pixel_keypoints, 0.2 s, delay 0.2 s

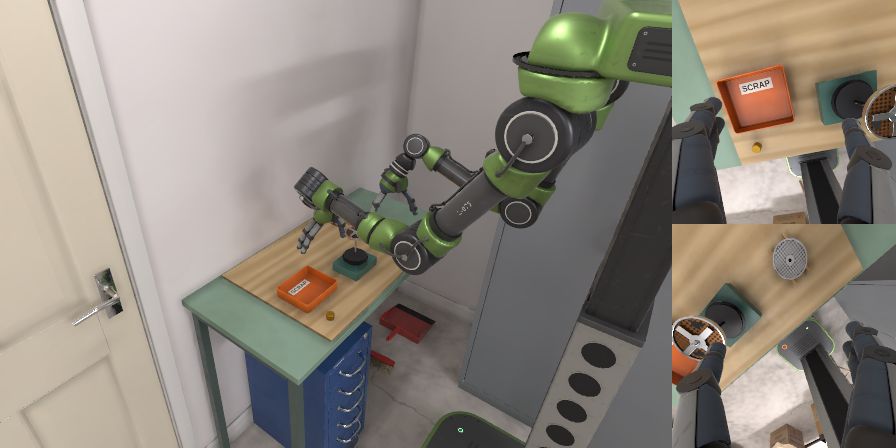R 184 -35 1446, 4 83 56, 96 -18 20, 126, tips 0 -75 146, 12 74 147, -12 74 147. L -39 50 1347, -16 76 63, 82 -25 51, 126, tips 0 75 145, 12 -74 147, -12 -74 146. Base. Camera 1795, 2 -85 -53

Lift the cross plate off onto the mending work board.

R552439495530495495573482494t500500500i500500500m500500500 L489453532506497517463507532t500500500i500500500m500500500 B500500500
